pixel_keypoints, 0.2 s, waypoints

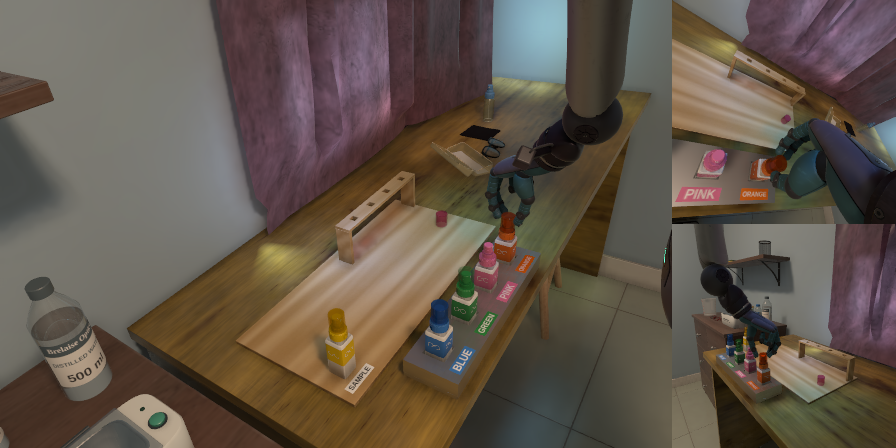R 306 -18 909, 10 84 54, -53 -41 74, 23, tips 15 26 125, 24 64 125, 7 64 125, -10 42 56, -22 42 51. Base. Camera 635, -9 -84 -54

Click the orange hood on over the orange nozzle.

R678381490683483487661466494t500499500i500506500m500506500r500499504l500499503 B500500500
